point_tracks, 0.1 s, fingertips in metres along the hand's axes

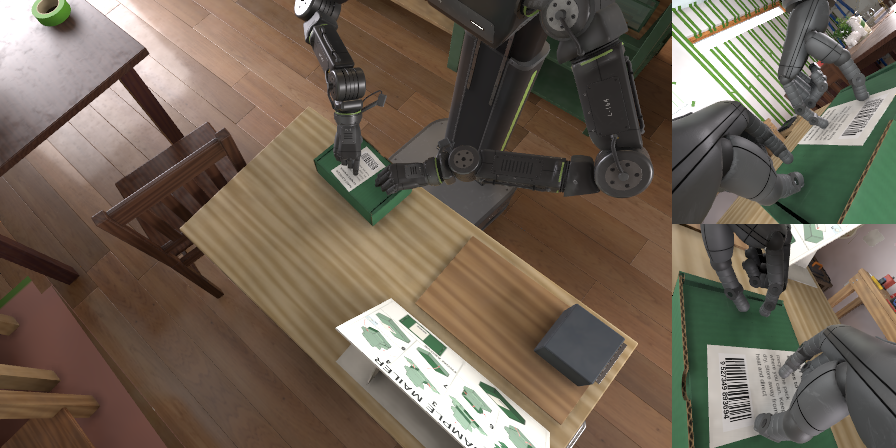R 49 -151 1140, 11 41 91, -7 91 -40, 26, tips 13 12 105, 13 65 105, 6 37 56, -8 34 51, -18 33 46. L 114 -94 1104, -48 36 80, 87 14 46, 3, tips 13 -29 104, 13 -53 106, 6 -36 62, -8 -34 56, -18 -33 50. Base. Camera 1071, -11 -38 -92
0: (351.2, 134.0, 1.031)
1: (355.3, 154.3, 1.149)
2: (354.3, 170.2, 1.131)
3 thumb: (0.013, 0.012, 0.105)
4 index: (0.013, 0.065, 0.105)
5 middle: (0.006, 0.037, 0.056)
6 ring: (-0.008, 0.034, 0.051)
7 little: (-0.018, 0.033, 0.046)
10: (413.3, 160.6, 1.008)
11: (386.4, 184.9, 1.109)
12: (378.5, 183.1, 1.098)
13 thumb: (0.013, -0.029, 0.104)
14 index: (0.013, -0.053, 0.106)
15 middle: (0.006, -0.036, 0.062)
16 ring: (-0.008, -0.034, 0.056)
17 little: (-0.018, -0.033, 0.050)
base: (0.000, 0.000, 0.000)

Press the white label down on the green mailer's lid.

0: (350.9, 134.9, 1.033)
1: (355.0, 153.4, 1.153)
2: (353.8, 172.4, 1.131)
3 thumb: (0.013, 0.006, 0.105)
4 index: (0.012, 0.072, 0.105)
6 ring: (-0.008, 0.034, 0.050)
7 little: (-0.018, 0.034, 0.045)
10: (413.0, 161.6, 1.010)
11: (388.9, 186.3, 1.115)
12: (375.8, 183.4, 1.098)
13 thumb: (0.012, -0.013, 0.106)
14 index: (0.013, -0.054, 0.106)
16 ring: (-0.008, -0.033, 0.056)
